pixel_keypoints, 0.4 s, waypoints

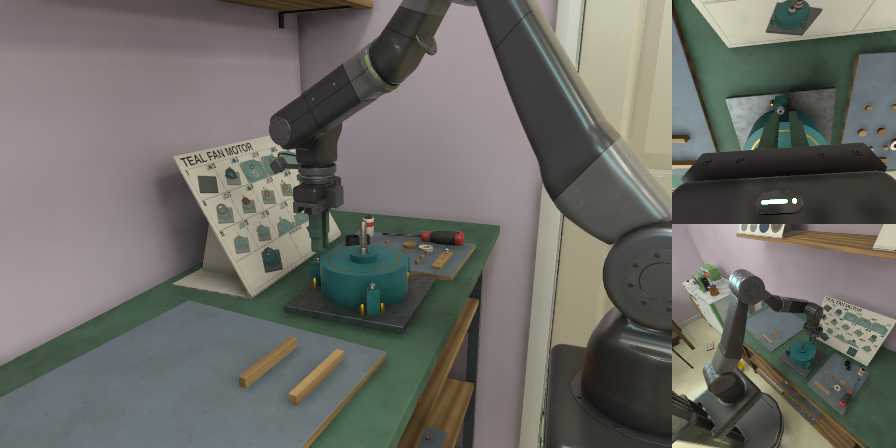R -30 37 968, 2 95 30, 42 -29 86, 15. Base. Camera 403, -3 -96 -28

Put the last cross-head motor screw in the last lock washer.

R521410532518506527524496533 B500500500
